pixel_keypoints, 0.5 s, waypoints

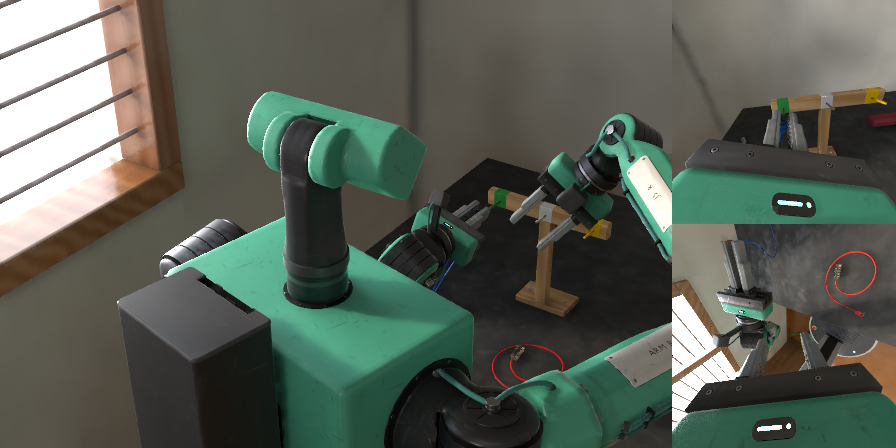R 306 8 1755, -62 61 49, 71 70 3, 49. L 244 -22 1926, 61 -40 68, 76 53 -37, 11. Camera 1200, -4 -86 -52

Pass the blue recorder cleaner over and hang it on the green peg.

R748433500677482500708529500 L607513503648480506639472504
